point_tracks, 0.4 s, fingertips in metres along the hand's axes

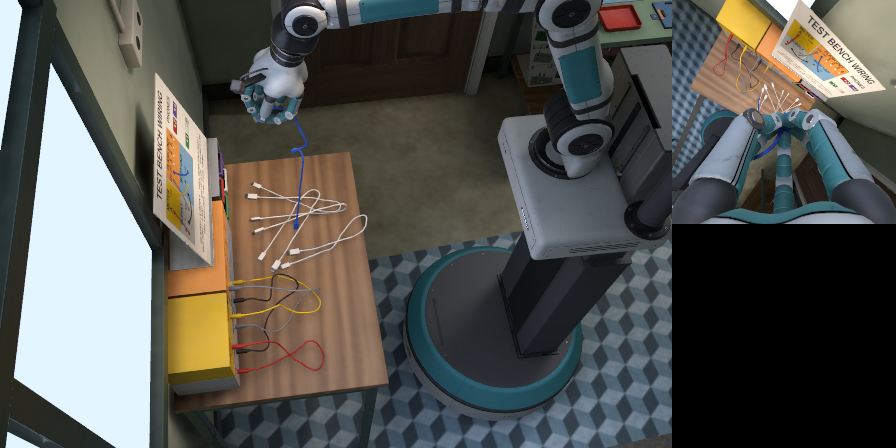R -134 -209 1226, -34 50 80, 17 -80 58, 8, tips 0 -10 146, 10 -3 146, 9 10 146, -7 9 145, -14 -6 146. Base. Camera 2360, 0 -50 -87
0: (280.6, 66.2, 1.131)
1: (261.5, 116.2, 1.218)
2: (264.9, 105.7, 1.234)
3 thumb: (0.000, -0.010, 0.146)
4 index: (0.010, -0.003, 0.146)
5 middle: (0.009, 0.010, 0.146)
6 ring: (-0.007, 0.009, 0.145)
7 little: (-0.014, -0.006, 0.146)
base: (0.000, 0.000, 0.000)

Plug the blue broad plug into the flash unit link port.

0: (280.6, 66.2, 1.131)
1: (262.0, 114.7, 1.221)
2: (264.4, 107.2, 1.232)
3 thumb: (0.000, 0.002, 0.138)
4 index: (-0.007, 0.002, 0.134)
5 middle: (-0.003, -0.004, 0.135)
6 ring: (0.003, -0.005, 0.134)
7 little: (0.003, 0.001, 0.135)
